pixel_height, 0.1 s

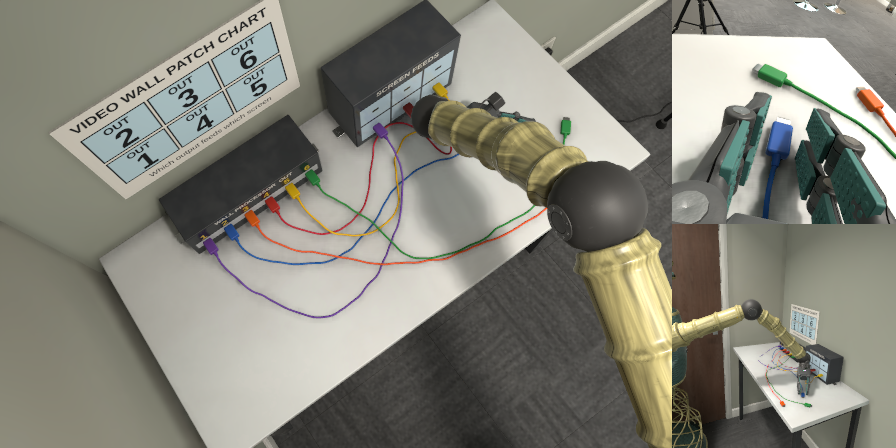R 312 1155 581, 87 49 4, 5 0 -100, 34. Base. Camera 1185, -7 94 32, 100 8 0

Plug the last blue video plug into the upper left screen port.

R522135028500500500490 B500500500
